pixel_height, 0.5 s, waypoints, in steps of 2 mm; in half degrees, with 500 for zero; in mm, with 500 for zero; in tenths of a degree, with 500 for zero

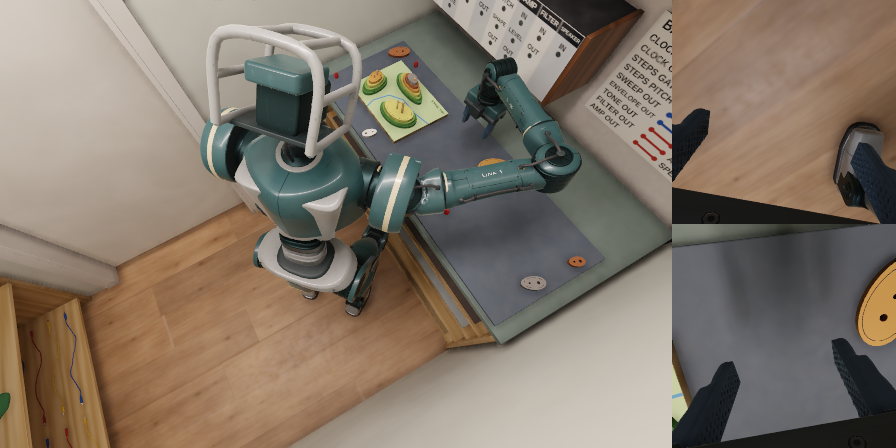R 361 868 669, 0 100 0, 58 0 -81, 72. L -420 1433 652, 0 100 1, 93 1 -36, 110. Base. Camera 1773, -8 92 38, 100 8 0

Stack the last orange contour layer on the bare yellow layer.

R496158431500559500500 L273213170 B500500500
